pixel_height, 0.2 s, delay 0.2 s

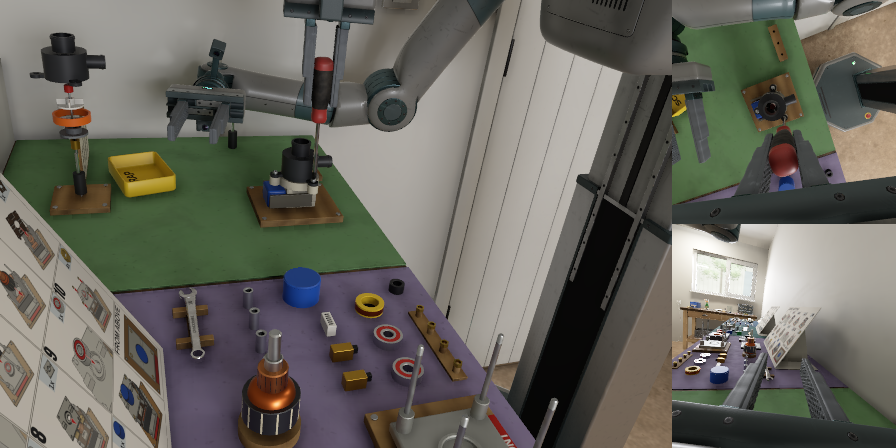R -185 331 852, 5 0 -100, -100 0 -5, 50. L 3 271 896, 0 100 0, 100 0 10, 29. Base. Camera 484, 5 48 88, 100 -10 0

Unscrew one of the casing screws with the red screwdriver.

R192132152 L321100207500371499473 B500500500
